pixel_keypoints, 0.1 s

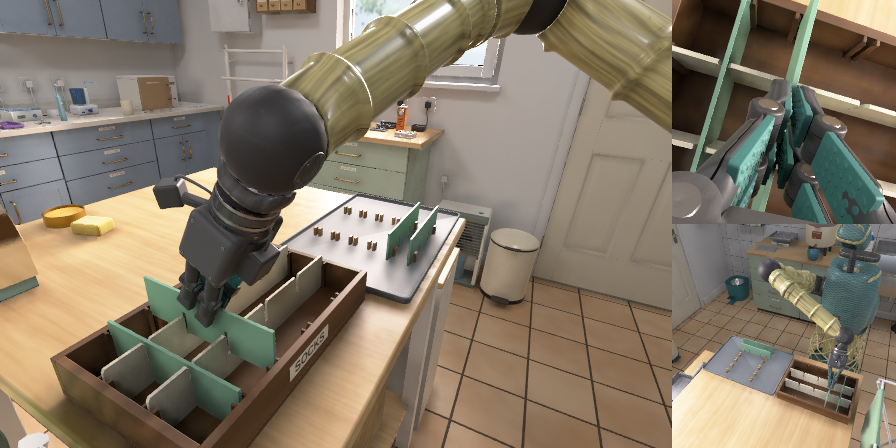R -157 90 427, -46 69 56, 47 -35 81, 3. Camera 1226, 3 -91 -41

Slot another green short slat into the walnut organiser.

R396517507360624510373611502
